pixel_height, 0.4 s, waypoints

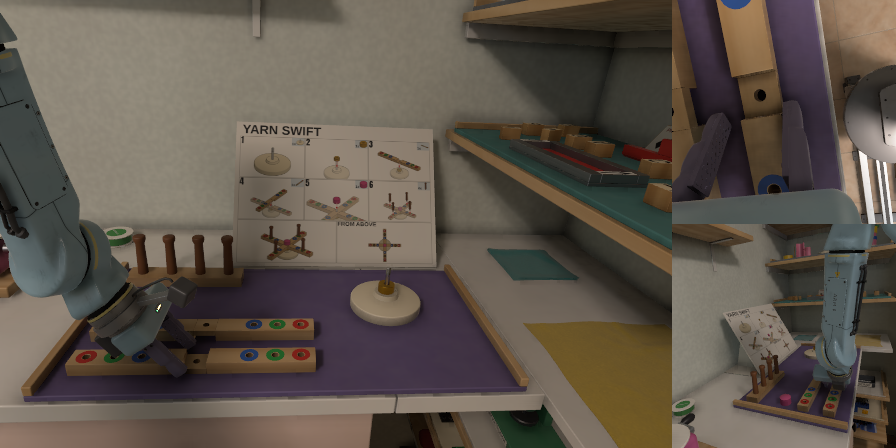R -186 391 455, 59 80 5, 9 0 -100, 44. Camera 418, 2 38 93, 100 -5 0

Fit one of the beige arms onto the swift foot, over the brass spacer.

R176363027501500500473
